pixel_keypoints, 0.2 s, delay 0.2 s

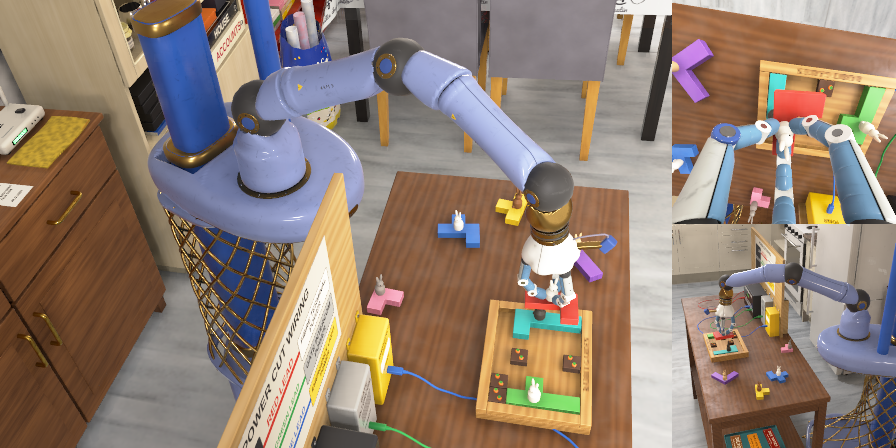R 377 119 1275, 22 70 68, -59 65 -48, 13, tips 0 -14 144, 13 8 145, -13 7 145. Base. Camera 1122, -11 -73 -68

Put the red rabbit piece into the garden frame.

R720541498727598498715624495t500526483i466481471m535481470
